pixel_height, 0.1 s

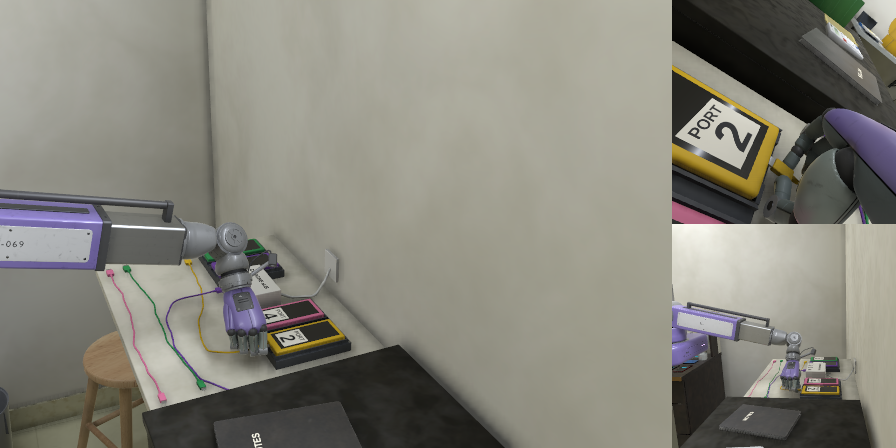R -131 769 1132, 8 100 3, 34 0 -94, 0, tips 18 36 103, 19 57 103, 6 35 85, -8 31 77, -18 32 69. Base. Camera 781, 1 39 92, 100 -3 0

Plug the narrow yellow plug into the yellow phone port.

R257353012t503520487i504482486m500498496r500499496l502499496 B500500500
